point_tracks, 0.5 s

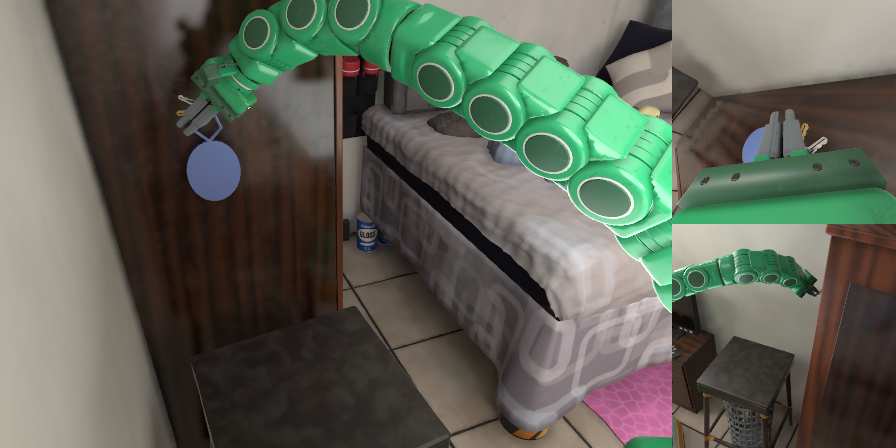R -259 -175 867, -75 53 40, -64 -74 -20, 7. Camera 1509, -1 -85 -52
0: (233.1, 79.1, 0.819)
1: (193.3, 129.5, 0.870)
2: (182.4, 117.3, 0.864)

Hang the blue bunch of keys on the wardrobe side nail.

0: (231.3, 80.7, 0.825)
1: (190.3, 129.2, 0.874)
2: (182.4, 120.3, 0.870)
